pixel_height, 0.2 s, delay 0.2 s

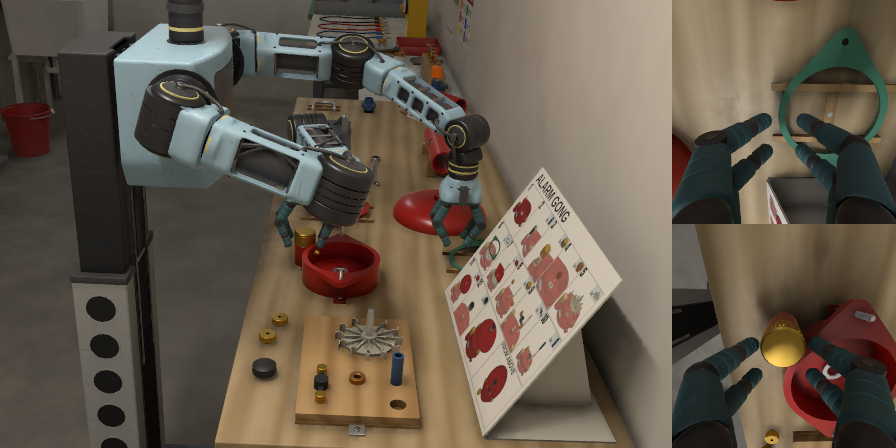R -36 667 1395, 0 100 0, 100 0 -3, 49, tips 19 -32 131, 19 33 131, -19 31 131, -19 -32 131. L 270 671 1430, 0 100 0, 100 0 -1, 24, tips 19 20 131, 19 -20 131, -19 -20 131, -19 20 131. Base. Camera 733, 2 41 91, 100 -4 0

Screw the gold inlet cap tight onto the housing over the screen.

R312234067500377500499t500500500i500500500m500500500r500500500 L455236063500500500501t500500500i500500500m500500500r500499500 B500500500
